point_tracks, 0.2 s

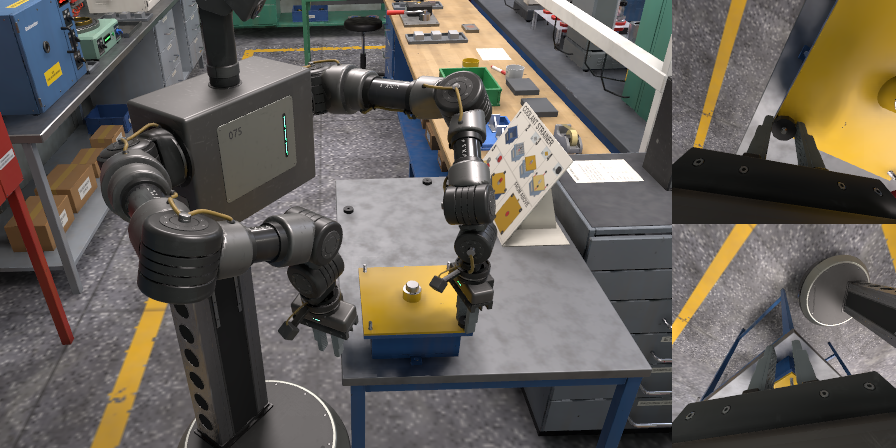R -10 232 1117, 11 75 66, -88 -24 42, 23. L 275 206 1251, 2 84 54, -26 -52 82, 31. Base. Camera 1814, -3 -84 -54
0: (321.7, 303.7, 1.038)
1: (339.7, 349.0, 1.108)
2: (319.8, 341.6, 1.126)
10: (470.4, 275.0, 1.186)
11: (459.5, 312.4, 1.271)
12: (470.1, 327.9, 1.230)
base: (0.000, 0.000, 0.000)

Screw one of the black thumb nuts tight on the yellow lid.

0: (321.7, 303.6, 1.039)
1: (339.7, 348.9, 1.108)
2: (319.8, 341.5, 1.126)
10: (470.9, 274.6, 1.186)
11: (461.0, 313.4, 1.267)
12: (469.4, 325.9, 1.234)
